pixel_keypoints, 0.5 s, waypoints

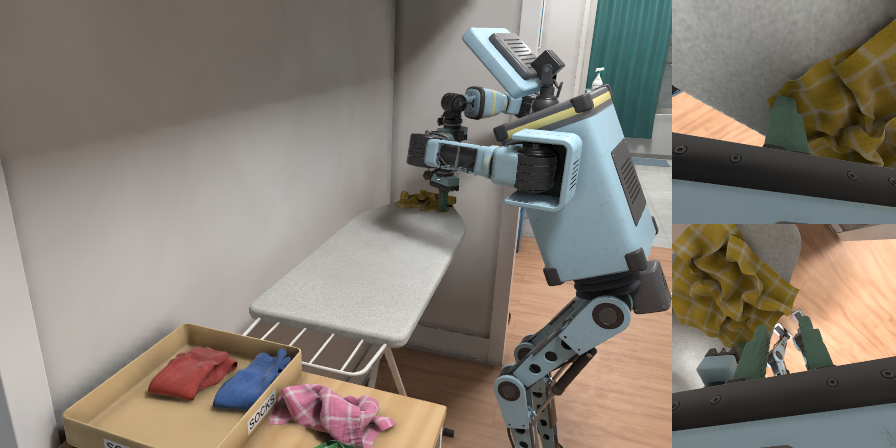R 423 -234 2005, 1 95 32, 85 -18 50, 33. L 376 -55 1913, 2 95 31, -41 -28 87, 0. Base. Camera 1466, -1 -95 -33

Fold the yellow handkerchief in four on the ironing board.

R614355500 L607421496602469499608472494 B500500500
